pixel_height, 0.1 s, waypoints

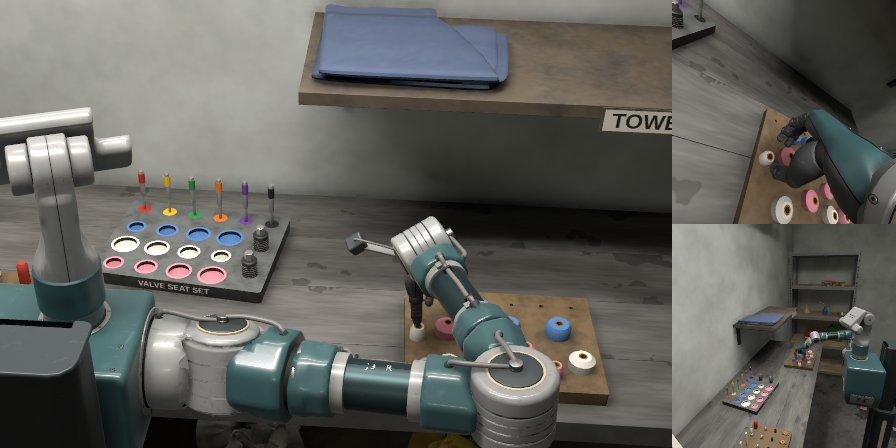R 152 971 1206, 1 100 3, 28 -3 96, 34, tips 15 22 124, 23 72 126, 6 71 126, -10 40 66, -22 39 59. Base. Camera 1058, 1 56 83, 100 -2 0

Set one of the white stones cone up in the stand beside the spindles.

R419306087500499500501t500500500i501500500r500500499l500500499 B500499500
